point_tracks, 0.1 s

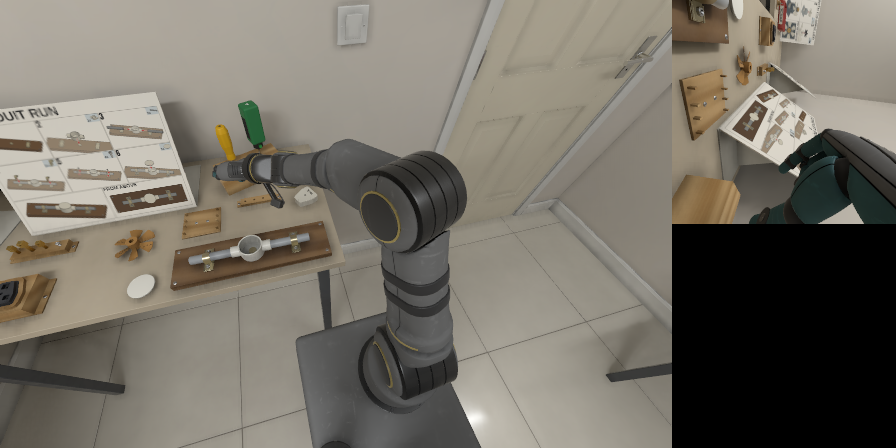R -266 -129 651, -37 -21 90, -93 5 -37, 32, tips 13 8 107, 13 69 107, 5 37 60. Base. Head -16 53. Camera 577, 0 -60 -80
0: (229.3, 173.1, 0.543)
1: (240.2, 171.8, 0.661)
2: (217.8, 171.3, 0.642)
3: (0.013, 0.008, 0.107)
4: (0.013, 0.069, 0.107)
5: (0.005, 0.037, 0.060)
base: (0.000, 0.000, 0.000)
head: (-0.272, 0.923)

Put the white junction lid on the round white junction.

0: (211.8, 177.8, 0.525)
1: (230.3, 184.2, 0.648)
2: (205.6, 181.2, 0.630)
3: (0.013, -0.004, 0.105)
4: (0.013, 0.082, 0.105)
5: (0.005, 0.037, 0.062)
head: (-0.274, 0.923)
